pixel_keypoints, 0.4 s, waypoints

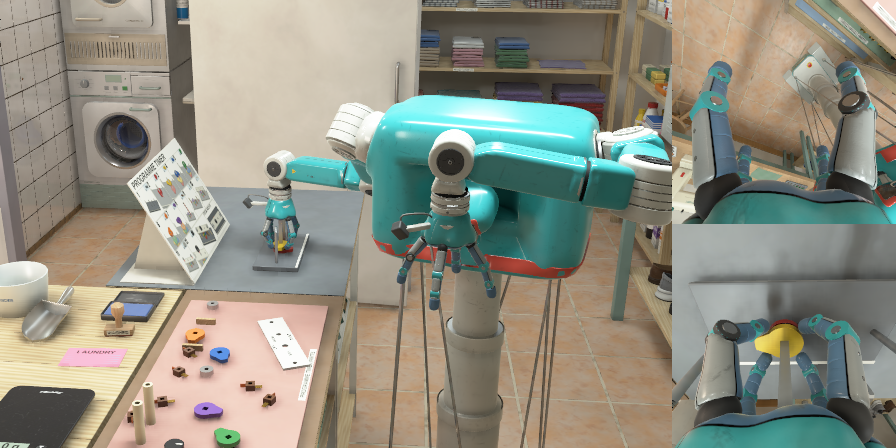R -149 48 2284, -2 93 36, 78 -21 59, 46, tips 0 -30 123, 30 0 123, 0 30 122, -30 0 122. L 175 96 1360, 0 93 36, -94 -13 33, 126, tips 0 73 123, 73 0 123, 0 -73 123, -73 0 123. Base. Camera 902, 0 -93 -35

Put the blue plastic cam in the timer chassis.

R444461500433528498455519501t500497500i504500500m500502500r496500500 L612483500 B500500500
